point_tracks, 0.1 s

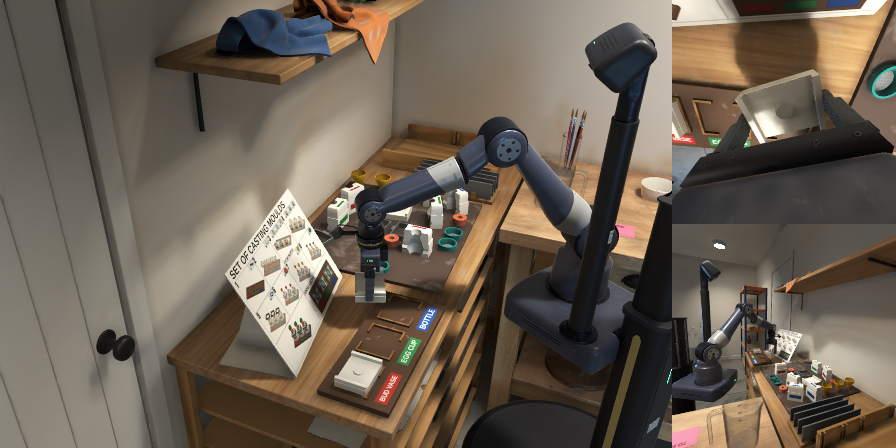R 84 152 1653, 1 86 50, 2 -50 86, 98. Base. Camera 1050, -1 -87 -50
0: (368.8, 242.7, 1.592)
1: (368.7, 296.6, 1.602)
2: (367.4, 269.5, 1.704)
base: (0.000, 0.000, 0.000)

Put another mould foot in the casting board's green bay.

0: (373.6, 258.8, 1.542)
1: (368.5, 312.9, 1.556)
2: (376.6, 287.1, 1.647)
